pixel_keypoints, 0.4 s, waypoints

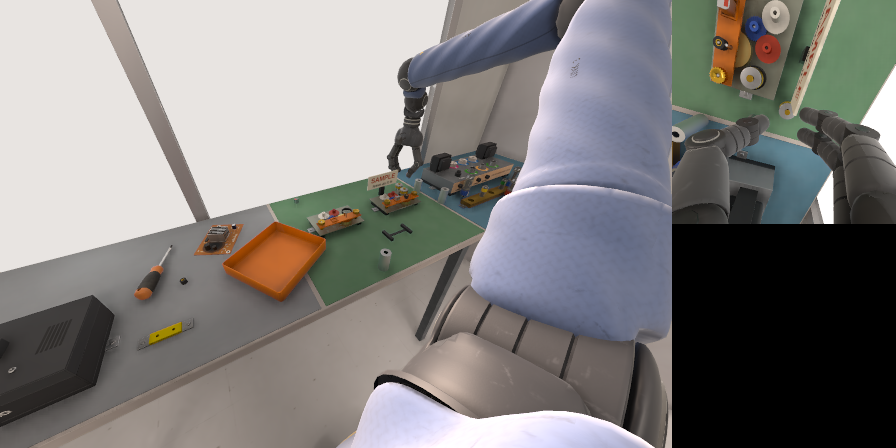R 282 -224 943, 0 80 60, -68 -44 59, 38, tips 0 -31 177, 15 30 178, -15 29 178. Base. Head -40 37. Camera 487, 0 -80 -61

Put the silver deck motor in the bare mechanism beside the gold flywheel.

R568391529570435524557428530t500500500i500500500m500500500 E500500
